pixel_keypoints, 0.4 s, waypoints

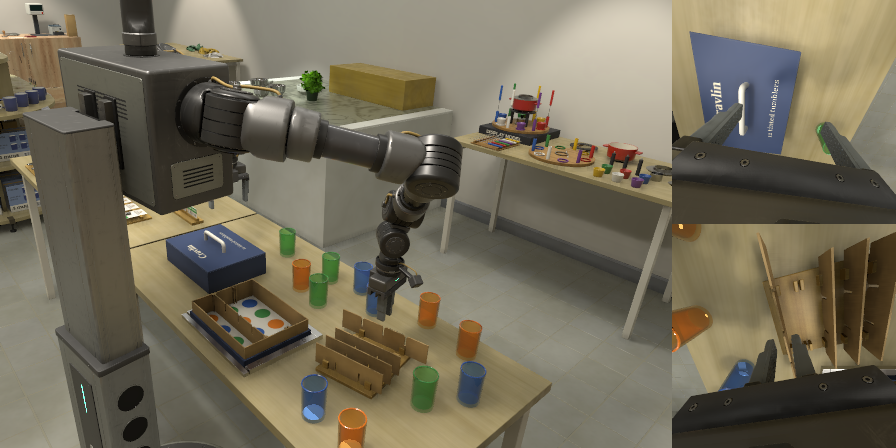R 122 223 1334, -5 91 42, -58 32 -75, 22. L -348 -75 1724, -4 91 41, 79 -22 57, 110. Base. Camera 1654, 4 -91 -41

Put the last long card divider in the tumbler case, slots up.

R551596515550650514542662514 L391412500 B500500500
